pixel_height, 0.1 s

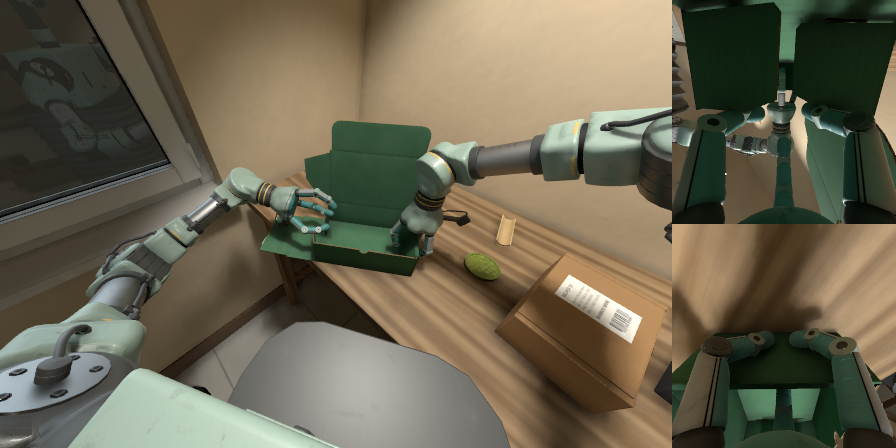R 201 463 384, -1 100 -1, -66 -2 -75, 27, tips 0 -21 144, 16 7 143, -22 12 145. L -21 396 435, 95 25 -20, 4 52 85, 48, tips 0 31 146, 25 -19 146, -29 -17 146. Base. Camera 495, 0 70 71, 100 0 0

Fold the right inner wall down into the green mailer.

R411247030500500499484t500508497i487497494m522488490 L327216094500500500504t500503501i505503501m500500500 B500500500
